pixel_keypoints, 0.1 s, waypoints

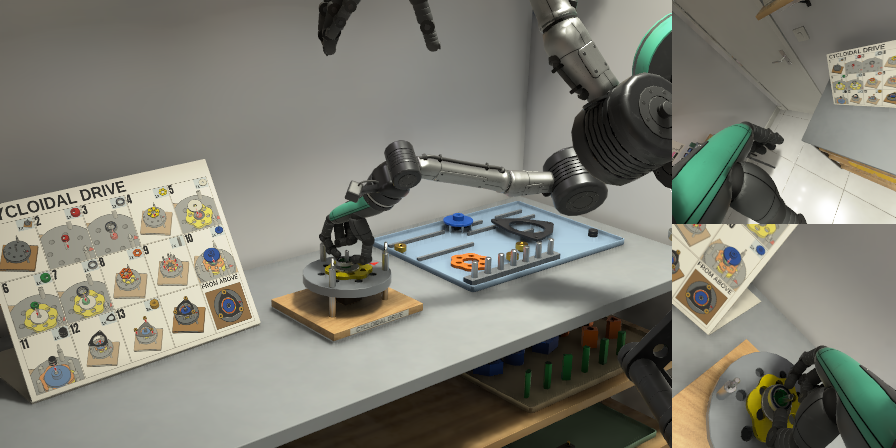R 19 67 1832, -1 94 34, -75 -23 62, 15, tips 17 26 106, 17 67 109, 6 45 63, -10 43 56, -22 42 51. L 52 -208 1198, 0 94 33, 100 -1 2, 96, tips 15 12 123, 21 -106 124, 4 -106 125, -13 -107 122, -28 -104 102. Base. Camera 1572, 0 -94 -34

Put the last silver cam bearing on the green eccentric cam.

R510458500514557503506553498t500503498i501494497m500499501r500500500l500500500 L545103499594226500494227500 B500500501
